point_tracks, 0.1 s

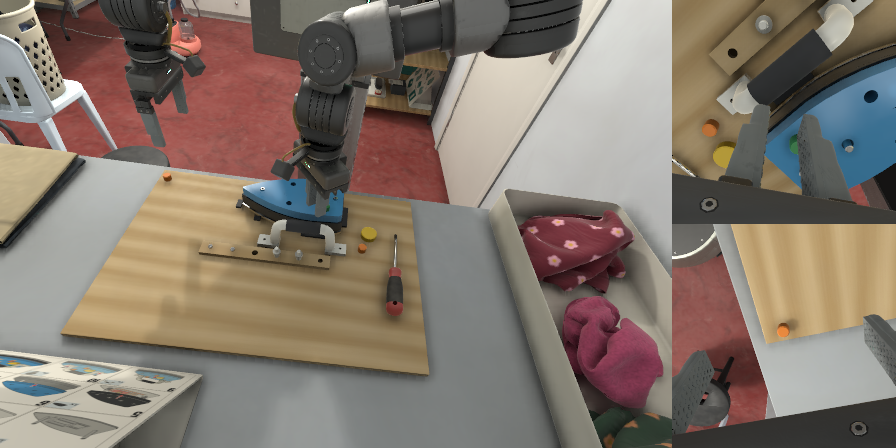R -330 -202 662, -11 65 75, -6 75 -66, 110. L -38 -37 639, -11 65 75, -54 -68 50, 22. Camera 1367, 11 -65 -75
0: (151.6, 60.8, 0.571)
1: (181.9, 105.2, 0.704)
2: (156.4, 140.9, 0.619)
10: (320.1, 153.9, 0.548)
11: (309.6, 196.8, 0.649)
12: (320.8, 211.0, 0.628)

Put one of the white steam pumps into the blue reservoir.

0: (151.7, 60.9, 0.572)
1: (182.1, 105.2, 0.705)
2: (156.5, 141.0, 0.619)
10: (312.3, 163.8, 0.533)
11: (299.6, 208.0, 0.630)
12: (317.1, 219.1, 0.617)
